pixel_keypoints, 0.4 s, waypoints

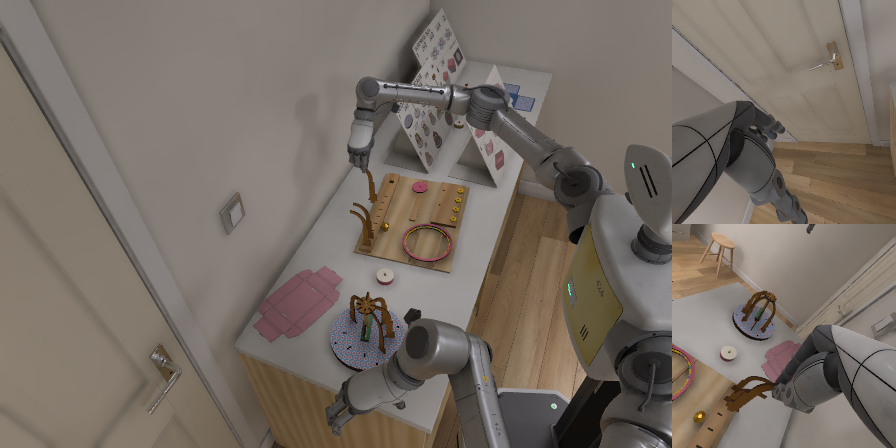R 87 -175 1536, 5 68 73, -32 71 -63, 0, tips 17 43 134, 18 57 135, 7 49 68, -11 47 60. L 58 338 909, 7 68 73, 97 -21 10, 104, tips 9 10 133, 25 -112 135, 6 -113 135, -11 -113 131. Base. Camera 1310, -7 -68 -73

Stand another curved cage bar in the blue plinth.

R518353452521400454518406454t503526488i505474487m500500500r500500500 L528728500562760500498784500 B500500500
